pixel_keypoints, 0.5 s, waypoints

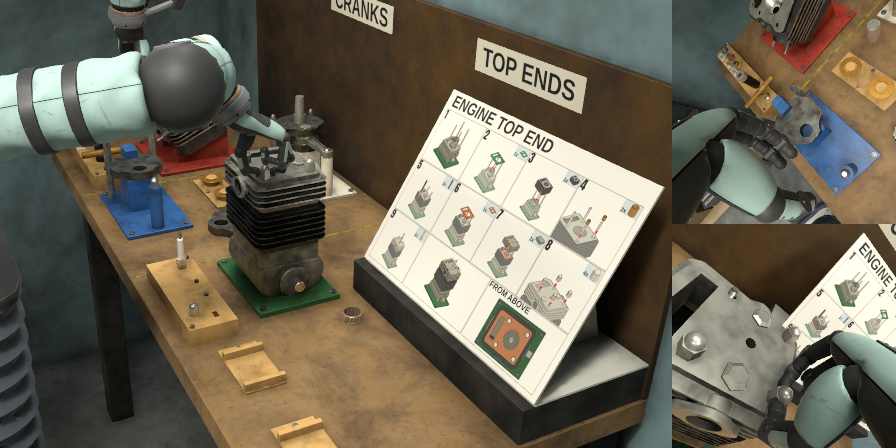R -103 -69 1238, -2 90 43, 97 -8 22, 6, tips 14 25 90, 16 50 92, 5 37 54. L -337 -236 1447, 17 98 6, 43 -2 -90, 32, tips 13 -16 105, 20 -61 105, 5 -62 105. Base. Camera 1477, 2 -90 -44

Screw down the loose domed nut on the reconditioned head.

R430313502429435492434424510t500497500i499505499m500500502 L294194499310293497303300501t500500500i500500500m500500500 B500500500
